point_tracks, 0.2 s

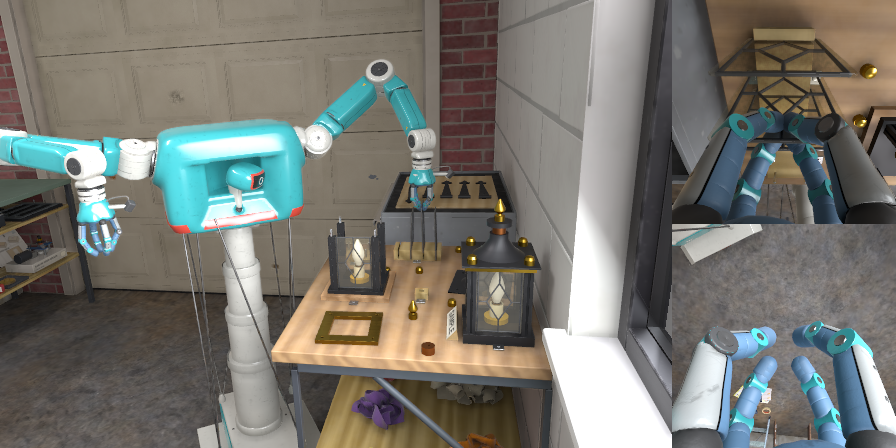R -574 62 1316, 6 95 30, -72 25 -65, 22, tips 0 -18 123, 18 0 124, 0 18 124, -17 0 123. L 277 -56 1709, 6 95 30, 55 22 -81, 1, tips 0 7 123, 7 0 122, 0 -8 123, -8 0 122. Base. Camera 645, -6 -95 -30
0: (92.4, 201.1, 1.280)
1: (110.5, 245.7, 1.329)
2: (93.3, 250.5, 1.302)
3: (0.000, -0.018, 0.123)
4: (0.018, 0.000, 0.124)
5: (0.000, 0.018, 0.124)
6: (-0.017, 0.000, 0.123)
10: (421.0, 168.9, 1.672)
11: (423.7, 206.3, 1.700)
12: (419.2, 205.0, 1.718)
13: (0.000, 0.007, 0.123)
14: (0.007, 0.000, 0.122)
15: (0.000, -0.008, 0.123)
16: (-0.008, 0.000, 0.122)
base: (0.000, 0.000, 0.000)

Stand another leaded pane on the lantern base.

6: (-0.018, 0.000, 0.123)
10: (421.0, 158.5, 1.662)
11: (423.5, 196.3, 1.691)
12: (419.3, 195.2, 1.707)
13: (0.000, -0.009, 0.113)
14: (-0.015, 0.000, 0.106)
15: (0.000, 0.015, 0.106)
16: (0.013, 0.000, 0.108)
